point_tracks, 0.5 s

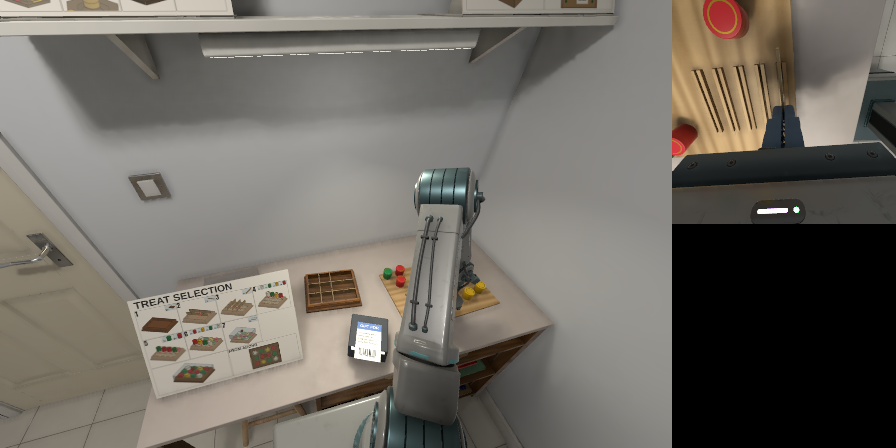R 346 292 881, 0 77 64, 29 61 -73, 1. Base. Head -14 40. Camera 855, 0 -77 -64
0: (445.8, 287.3, 0.804)
1: (434.5, 306.0, 0.889)
2: (438.1, 311.3, 0.873)
base: (0.000, 0.000, 0.000)
head: (-0.245, 0.698)

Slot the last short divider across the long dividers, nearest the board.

0: (416.0, 274.1, 0.815)
1: (407.0, 294.0, 0.899)
2: (411.6, 297.8, 0.887)
